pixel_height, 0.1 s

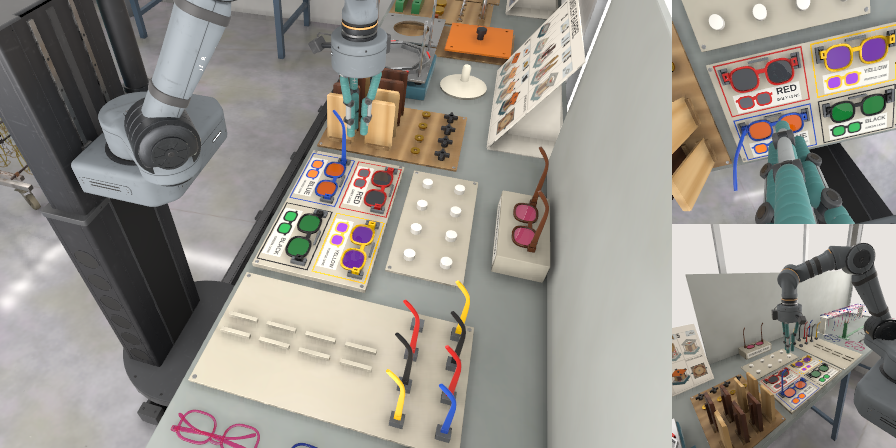R 43 586 852, 1 100 0, 24 0 -97, 16. Camera 768, 0 72 70, 100 0 0

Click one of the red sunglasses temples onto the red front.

R362142181499500500500
